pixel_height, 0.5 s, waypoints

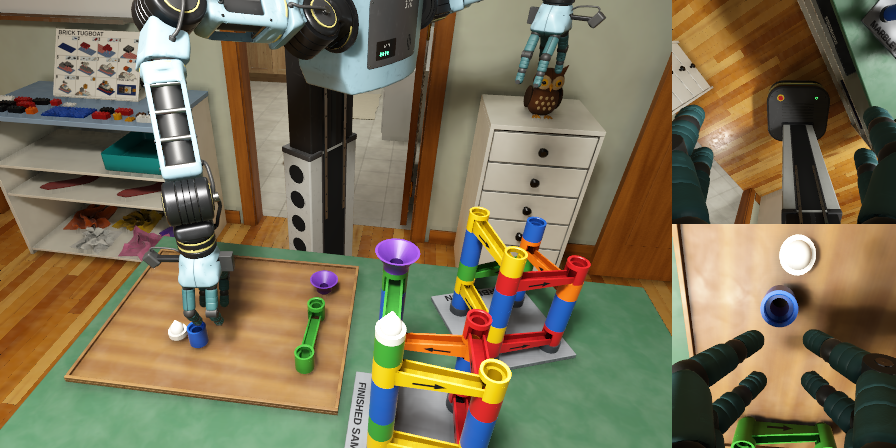R -216 571 588, 1 100 0, 0 0 100, 27, tips 18 -22 131, 19 22 131, -19 22 131, -19 -22 131. L 435 266 986, 0 100 0, -64 0 -77, 112, tips 19 66 131, 19 -66 131, -19 -66 131, -19 66 131. Base. Camera 661, 0 55 83, 100 -1 0

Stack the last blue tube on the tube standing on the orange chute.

R193317070500502501501t500500499i500500500m500499500r500500500 L539071395500500500500 B500500500
